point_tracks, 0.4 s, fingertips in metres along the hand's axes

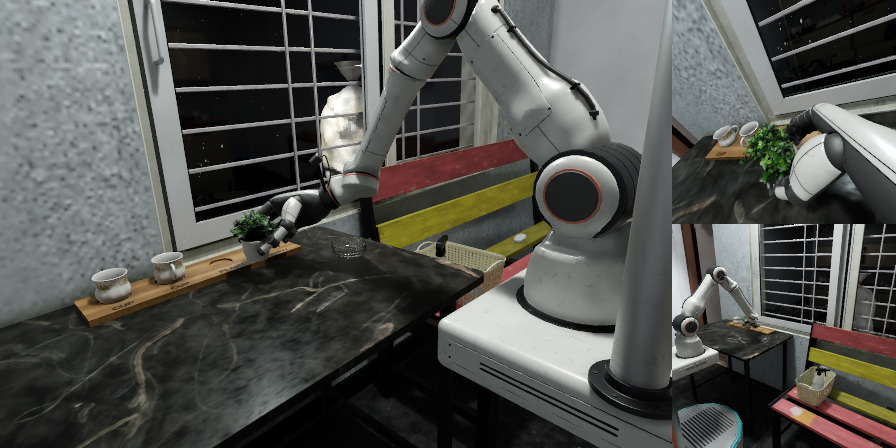R -190 45 1000, -61 74 -28, -60 -20 77, 57, tips 21 25 176, 34 104 178, 9 103 178, -15 61 79, -31 60 72. Base. Camera 716, -6 -95 -29
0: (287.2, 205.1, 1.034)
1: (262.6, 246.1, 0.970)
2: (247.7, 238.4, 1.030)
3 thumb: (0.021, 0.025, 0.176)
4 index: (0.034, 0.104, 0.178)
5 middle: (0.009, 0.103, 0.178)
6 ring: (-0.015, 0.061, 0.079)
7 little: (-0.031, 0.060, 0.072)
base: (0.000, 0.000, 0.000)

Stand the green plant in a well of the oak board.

0: (273.2, 202.5, 1.042)
1: (239.2, 240.0, 1.006)
2: (235.9, 232.4, 1.062)
3 thumb: (0.022, 0.034, 0.176)
4 index: (0.034, 0.099, 0.178)
5 middle: (0.009, 0.098, 0.177)
6 ring: (-0.015, 0.062, 0.079)
